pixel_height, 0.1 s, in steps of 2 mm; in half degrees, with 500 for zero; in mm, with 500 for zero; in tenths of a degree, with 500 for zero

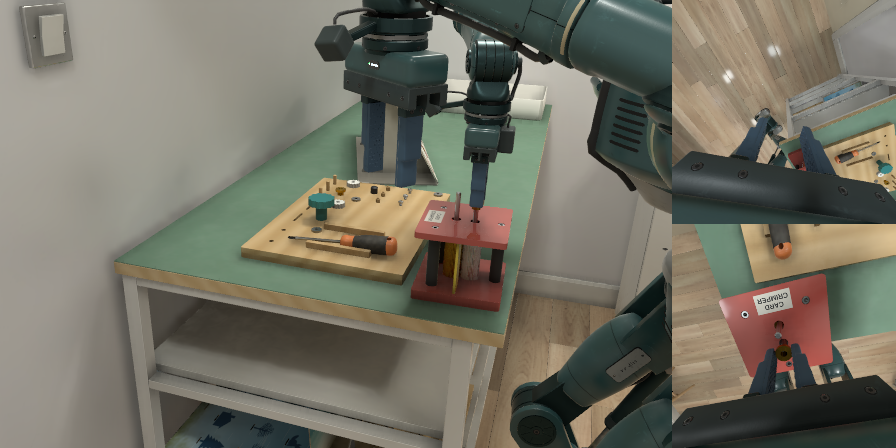R 228 352 960, 0 100 0, 29 0 96, 21. L 58 206 646, 0 100 1, -53 0 85, 46. Base. Camera 1310, 1 39 92, 100 -1 0

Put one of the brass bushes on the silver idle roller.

R477198477500500500493 B500500500
